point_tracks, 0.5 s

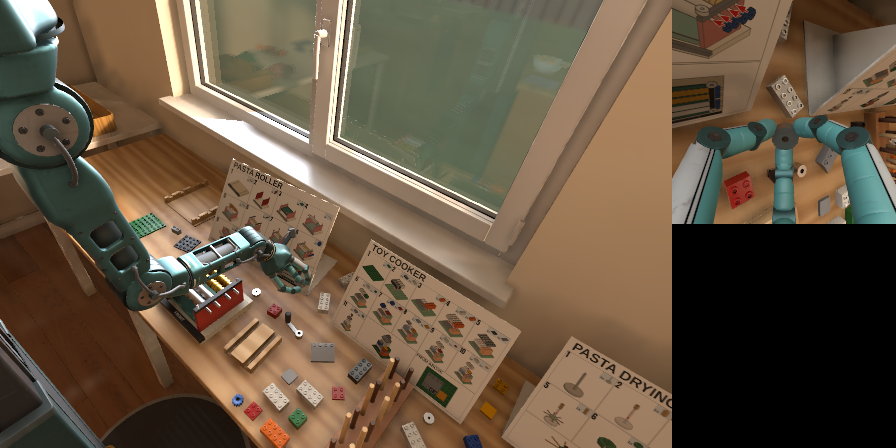R -103 172 1064, 56 66 50, 31 39 -87, 19, tips 0 -17 152, 16 10 152, -15 9 152. Base. Camera 918, 10 -76 -64
0: (272.9, 256.7, 1.004)
1: (298.0, 278.5, 1.081)
2: (301.1, 285.6, 1.047)
3: (0.000, -0.017, 0.152)
4: (0.016, 0.010, 0.152)
5: (-0.015, 0.009, 0.152)
base: (0.000, 0.000, 0.000)

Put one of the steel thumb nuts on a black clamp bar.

0: (259.2, 257.0, 0.998)
1: (294.6, 263.4, 1.076)
2: (299.1, 262.4, 1.057)
3: (0.000, -0.006, 0.147)
4: (0.003, 0.001, 0.144)
5: (-0.004, 0.002, 0.146)
